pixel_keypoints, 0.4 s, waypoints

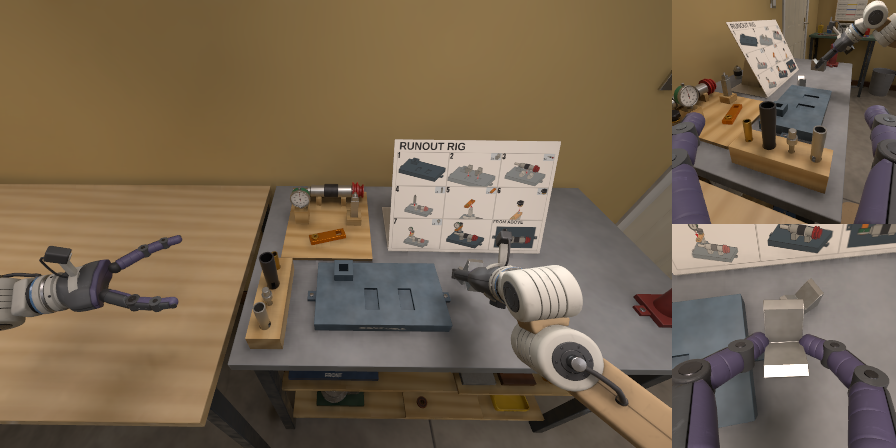R 295 110 597, 15 9 99, 98 13 -16, 23, tips 0 -20 145, 0 20 146. L -284 76 487, 94 -19 30, 35 61 -71, 126, tips 0 75 146, 0 -74 147. Base. Head 1 44. Camera 1430, 0 -72 -69

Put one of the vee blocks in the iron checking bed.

R608600528584586520598588528t500527487i500461478 L253591499332615500338523500 B500500500
